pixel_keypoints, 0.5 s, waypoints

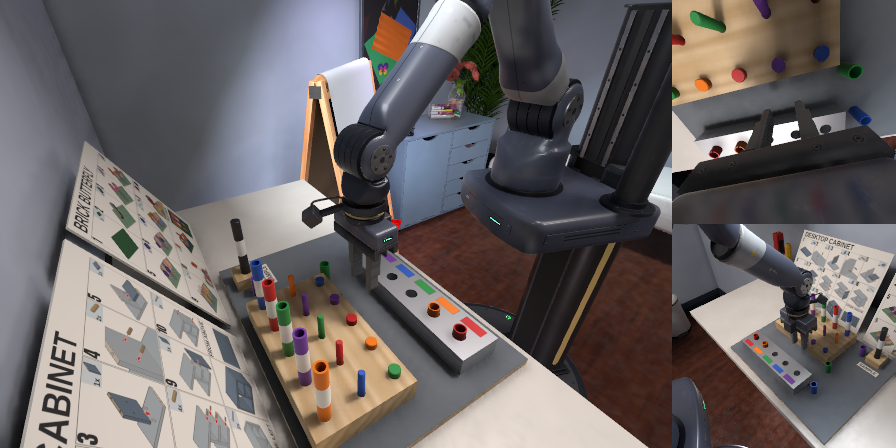R 49 90 591, 4 85 52, -55 -42 72, 33. Base. Camera 471, -3 -85 -52

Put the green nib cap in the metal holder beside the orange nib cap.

R487460614498552606483533599 B500501500
